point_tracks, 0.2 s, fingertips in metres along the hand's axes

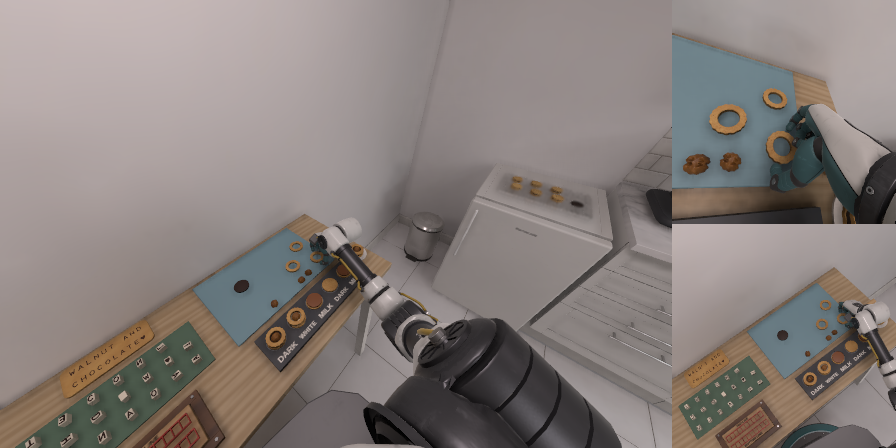R -72 124 853, -22 82 53, -50 -56 66, 39, tips 15 10 114, 15 84 116, 6 43 74, -10 40 66, -21 39 59. Base. Camera 661, 1 -76 -65
0: (321.9, 230.4, 0.789)
1: (319.5, 260.8, 0.834)
2: (312.7, 250.7, 0.872)
3 thumb: (0.015, 0.010, 0.114)
4 index: (0.015, 0.084, 0.116)
5 middle: (0.006, 0.043, 0.074)
6 ring: (-0.010, 0.040, 0.066)
7 little: (-0.021, 0.039, 0.059)
base: (0.000, 0.000, 0.000)

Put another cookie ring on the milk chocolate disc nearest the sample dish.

0: (322.3, 230.5, 0.789)
1: (319.7, 260.9, 0.834)
2: (312.9, 250.8, 0.872)
3 thumb: (0.015, 0.010, 0.115)
6 ring: (-0.010, 0.040, 0.065)
